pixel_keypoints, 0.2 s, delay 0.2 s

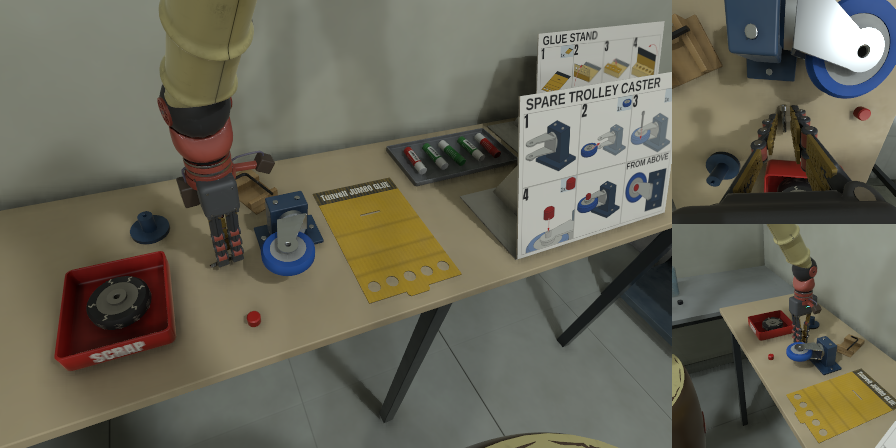R -192 42 674, -7 69 72, 47 66 -59, 21. Base. Camera 562, 6 -69 -72

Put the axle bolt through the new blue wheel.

R392449506397513507406539503 B500500500
